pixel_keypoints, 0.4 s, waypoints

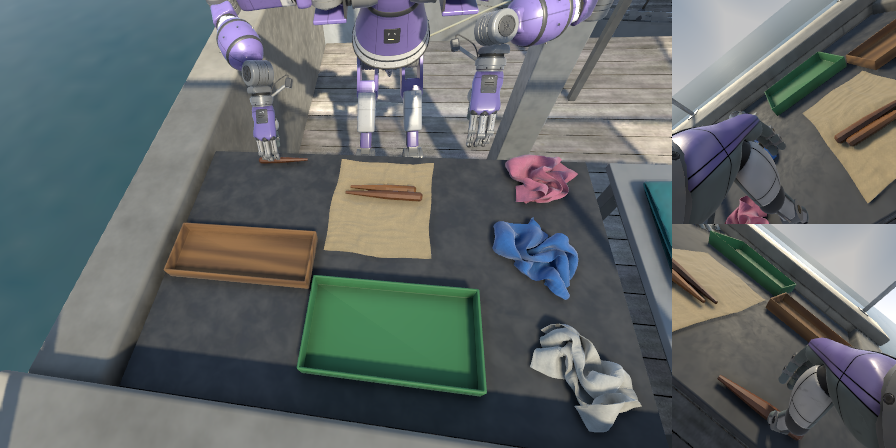R -184 -229 1093, 11 54 83, -2 84 -54, 39, tips 15 20 124, 21 74 125, 4 74 125, -12 75 122. L 341 -241 891, 10 52 85, 15 -85 51, 80, tips 15 1 125, 21 -95 126, 4 -94 125, -12 -95 121. Base. Camera 1647, -11 -52 -85

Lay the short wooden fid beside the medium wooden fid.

R425345510437377512435401508t500501500i500500500m500499500r500500500 L645296500632335502634380498t500500500i500500500m500499500r500499500
